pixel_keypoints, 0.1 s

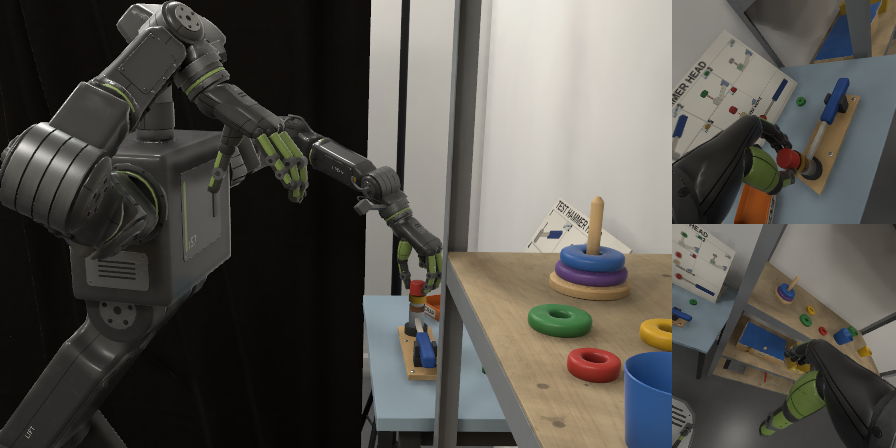R -105 -48 1021, -1 97 25, 97 7 -22, 96, tips 15 -12 123, 21 106 124, 4 106 125, -13 107 122, -28 104 102. L 169 126 1590, -1 97 25, -83 -15 53, 25, tips 15 -26 124, 24 -66 126, 6 -66 125, -10 -40 63, -21 -39 57. Base. Camera 636, 1 -97 -25

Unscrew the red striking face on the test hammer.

R419308500t500500500r500500500 L583505500573588496587591504t501489498i499506498m500504499r500500497l500500498 B500500500
